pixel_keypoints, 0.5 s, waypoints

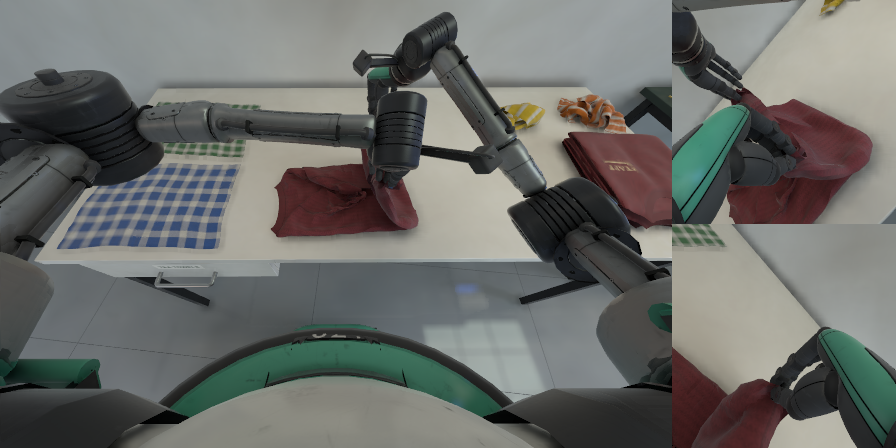R 97 -278 565, -1 47 88, -30 -85 44, 0, tips 14 36 124, 21 48 125, 8 49 126, -13 47 121, -28 49 109. L 113 -86 452, 1 47 88, -29 84 -45, 0, tips 16 -45 124, 22 -57 125, 4 -53 125, -13 -50 121, -28 -52 110. Base. Head 0 54. Camera 1321, 0 -51 -86

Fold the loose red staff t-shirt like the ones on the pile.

R509287572510360556507354556t505536482i497481491m497490494r500500500l500500500 L523393596517462570519451570t504466481i498519492m500508496r500500500l500500500 B500500500
